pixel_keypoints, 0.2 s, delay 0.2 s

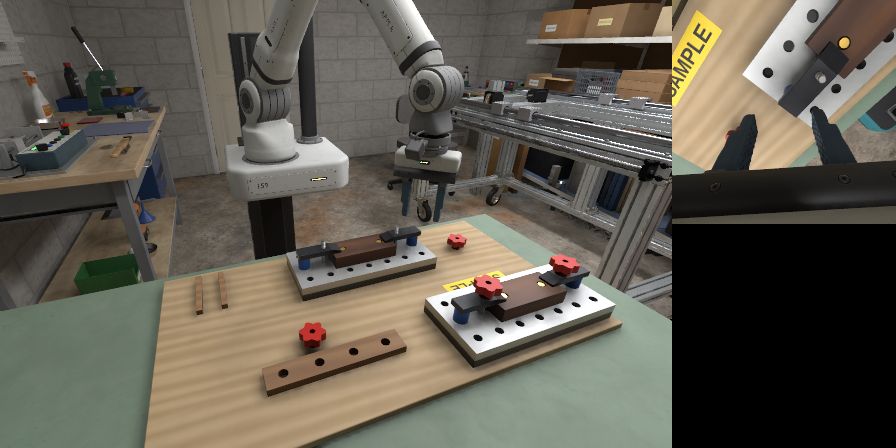R 167 -24 667, 1 88 47, -91 -19 37, 50. Base. Camera 404, -1 -88 -47

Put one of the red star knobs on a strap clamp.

R612387516619473544586478486 B500500500
